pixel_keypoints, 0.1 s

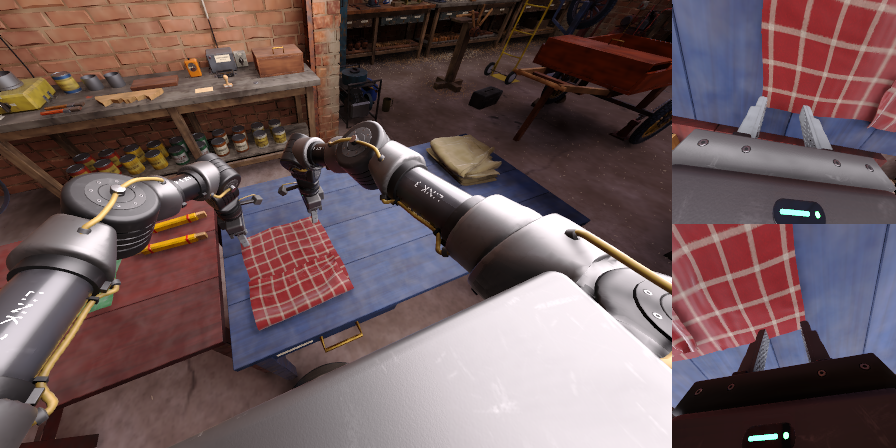R -88 -35 829, 0 62 78, -37 -72 58, 45. L -313 45 765, -1 62 78, 37 73 -58, 47. Base. Camera 1457, 0 -63 -78

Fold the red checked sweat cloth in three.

R472450502 L396484502 B500500500
